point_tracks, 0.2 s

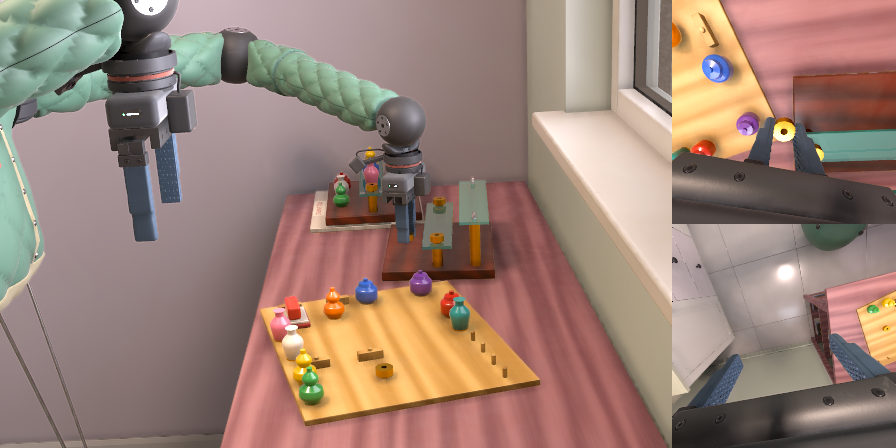R -174 -15 989, 7 95 31, 4 -32 95, 110. L 128 17 1836, 7 95 31, 38 -31 87, 24. Base. Camera 1463, -7 -95 -31
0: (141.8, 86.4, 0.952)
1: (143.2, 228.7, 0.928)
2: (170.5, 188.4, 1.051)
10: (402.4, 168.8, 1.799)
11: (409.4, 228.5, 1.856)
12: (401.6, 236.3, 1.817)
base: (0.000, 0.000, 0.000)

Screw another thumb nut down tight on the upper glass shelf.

0: (142.4, 86.2, 0.952)
1: (143.7, 228.5, 0.928)
2: (170.9, 188.3, 1.051)
10: (413.1, 156.8, 1.837)
11: (417.7, 216.0, 1.892)
12: (414.5, 222.5, 1.857)
